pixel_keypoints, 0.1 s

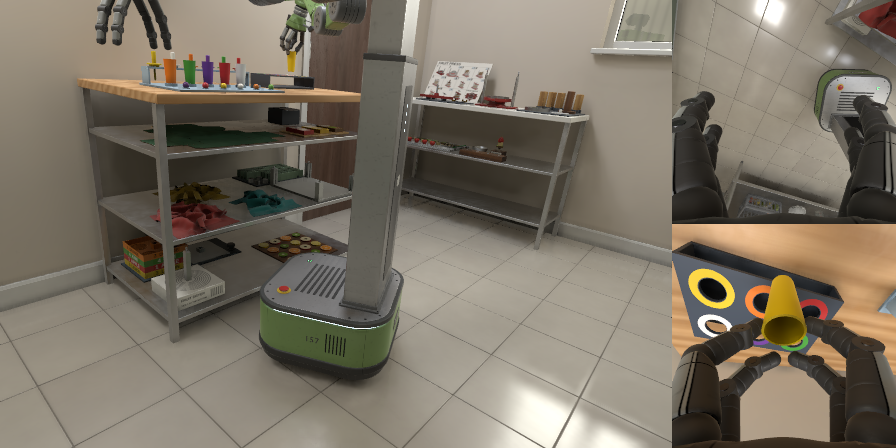R -208 -765 1870, -36 81 47, -51 26 -82, 34, tips 18 -24 146, 18 25 147, -18 11 143, -18 -11 143. L -413 -380 879, -7 94 34, 29 -31 91, 126, tips 18 74 147, 18 -74 147, -18 -74 147, -18 74 147. Base. Camera 962, 7 -94 -34

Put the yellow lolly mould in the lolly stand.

R467199524461241520456239527t500510497i500486495m500499500r500501500 L296135500 B500500500
